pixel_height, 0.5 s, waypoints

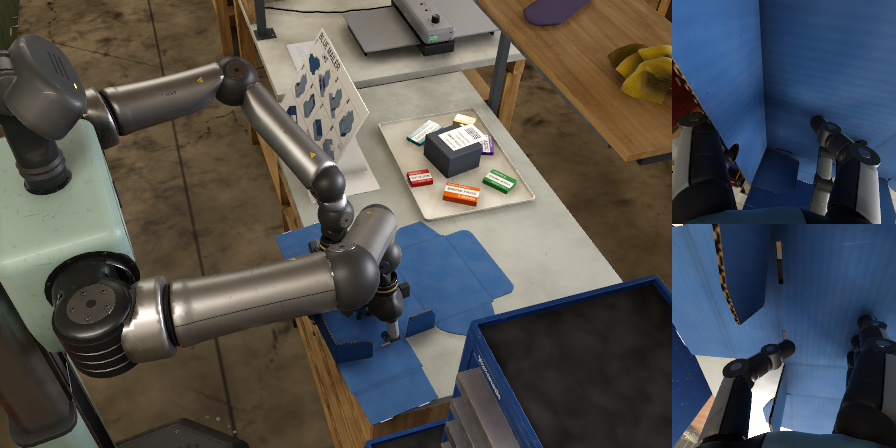R 100 1200 828, 8 99 -13, -41 15 90, 63, tips 0 3 137, 23 85 141, 0 84 141, -23 84 142. L -23 1196 901, -7 94 -35, 89 22 40, 66, tips 0 41 144, 23 -42 146, 0 -43 146, -23 -44 146. Base. Camera 1225, 0 72 70, 100 1 0

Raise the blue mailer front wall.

R385329053494498499512t500471507i500482505m500484505r500483504 L328310017500500502501t500505502i500504500m500504500r500509500 B500500500
